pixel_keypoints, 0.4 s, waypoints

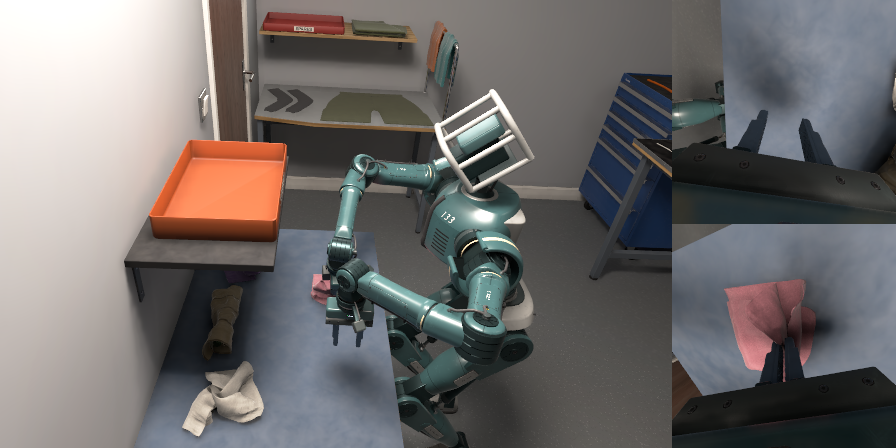R 0 197 1473, -6 61 79, 6 79 -61, 5. L 27 288 1208, -5 83 55, -100 -6 0, 45. Base. Camera 1028, 6 -83 -56

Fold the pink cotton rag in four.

R501568500499595499499602502 L513618500497671500523673501 B500500500
